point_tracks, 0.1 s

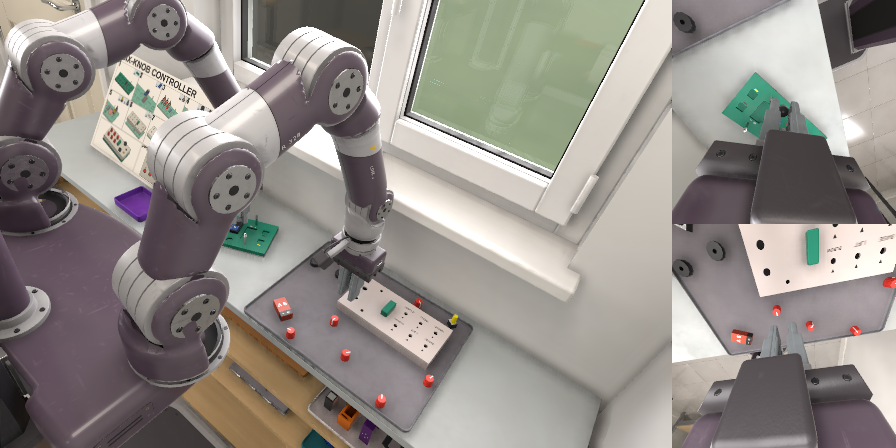R 26 130 875, -13 76 63, 78 47 -41, 14. L -223 -16 1022, -10 91 41, -92 7 -39, 15. Base. Camera 1507, 13 -77 -63
0: (358.1, 244.1, 0.800)
1: (341.2, 284.4, 0.882)
2: (354.9, 293.5, 0.869)
10: (238.6, 165.8, 0.973)
11: (230.2, 216.4, 1.015)
12: (245.4, 215.4, 1.029)
base: (0.000, 0.000, 0.000)

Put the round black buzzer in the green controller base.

0: (357.9, 243.9, 0.800)
1: (341.2, 284.2, 0.882)
2: (354.8, 293.3, 0.869)
10: (232.5, 164.6, 0.999)
11: (225.7, 214.3, 1.039)
12: (234.5, 215.0, 1.042)
